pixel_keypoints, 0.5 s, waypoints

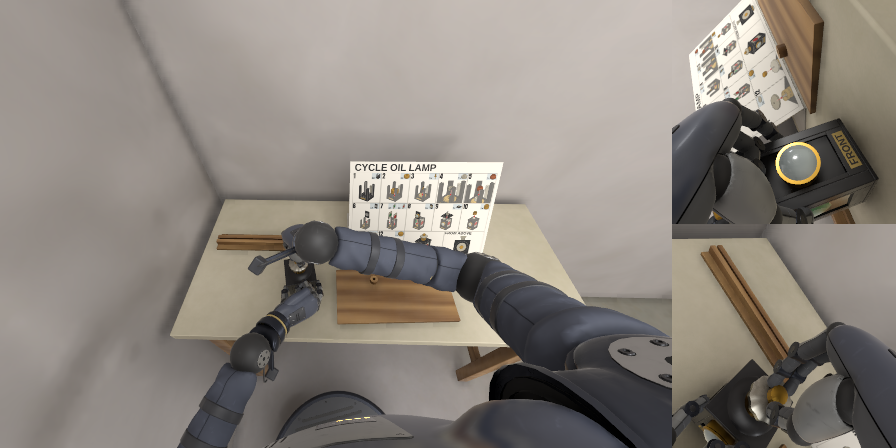R -95 87 638, -1 63 78, -45 -69 56, 11, tips 14 34 124, 24 59 125, 6 60 124, -10 40 60, -21 40 55. L -90 167 683, -17 -39 90, -98 15 -12, 44, tips 14 -7 124, 14 -88 126, 6 -45 63, -10 -43 56, -22 -41 51. Camera 709, 0 -63 -78

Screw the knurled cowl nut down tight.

R454506500460556504461546496t504518494i498491497m499492497r499501497l500501497 L468642501456595502474590500t502479498i503522499m500500500r500500500l500500500
